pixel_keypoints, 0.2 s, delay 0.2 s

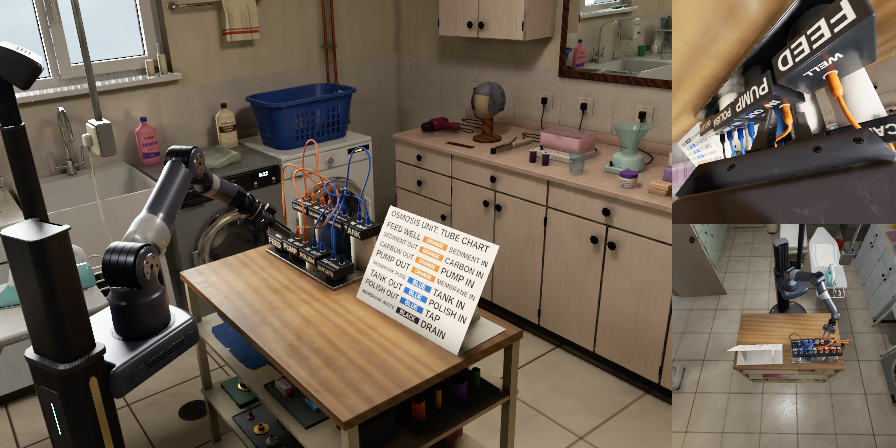R -170 28 2170, 78 54 32, -12 -37 92, 24. Base. Camera 935, -6 -92 -37

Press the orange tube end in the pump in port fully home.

R431482502459514502458507502
